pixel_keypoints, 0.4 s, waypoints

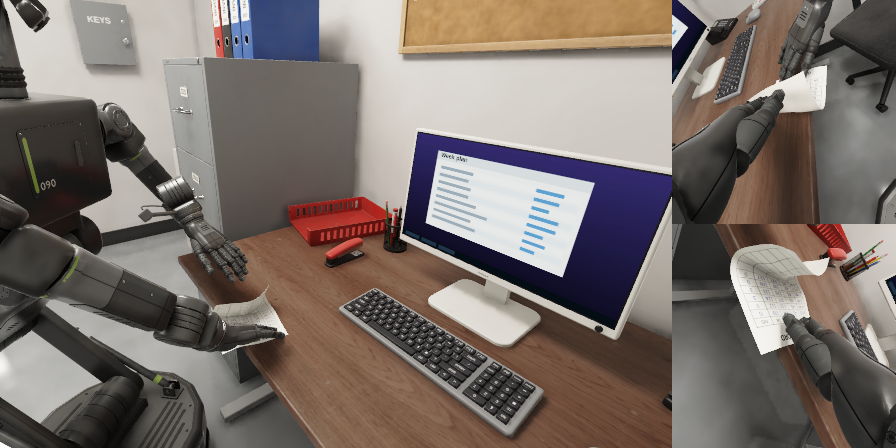R -190 301 735, 16 93 33, 40 -37 84, 29, tips 56 104 75, 26 142 97, 5 153 102, -17 142 101, -40 123 85. L -326 128 906, -4 93 37, -88 -20 43, 26, tips 55 -104 74, 26 -140 102, 5 -150 105, -17 -142 101, -40 -123 85. Camera 1285, 2 -92 -39

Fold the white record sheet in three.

R393644506401727510412709494t500500500i502497504m499495504r499502497l500500500 L368509500367570498378576502t500500500i500500500m500500500r500500500
